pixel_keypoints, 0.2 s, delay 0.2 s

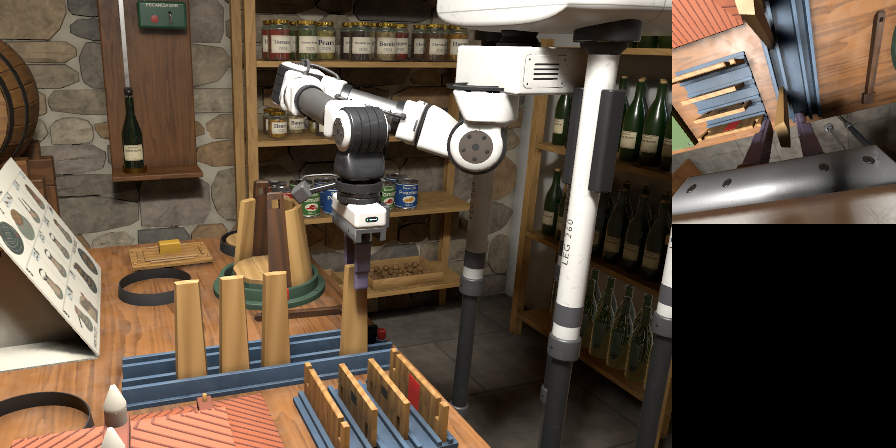R 31 80 932, -2 96 29, -30 -28 91, 32. Base. Camera 502, 2 -96 -29

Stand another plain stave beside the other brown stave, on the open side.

R521463500521580516517572485
